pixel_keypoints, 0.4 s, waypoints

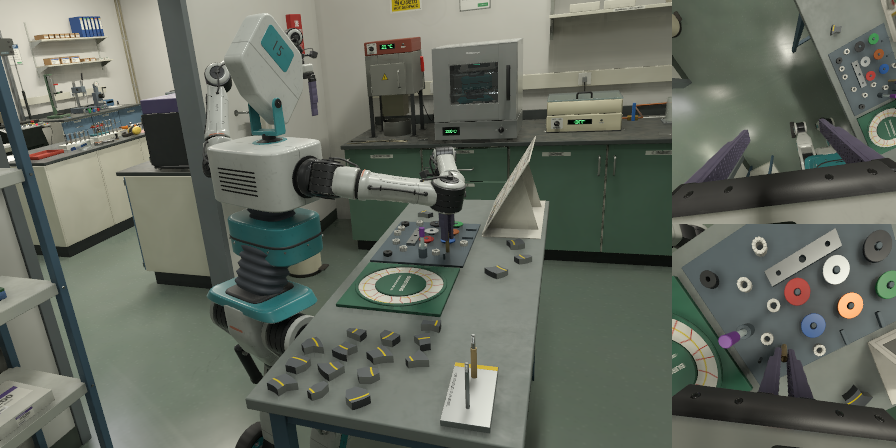R 358 38 1735, 10 94 33, 85 -25 46, 11. L -127 -409 1975, 10 94 32, 73 15 -66, 128. Base. Camera 1519, -10 -94 -32

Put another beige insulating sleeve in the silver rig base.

R608440486607496488612493486 L461282500 B500500500
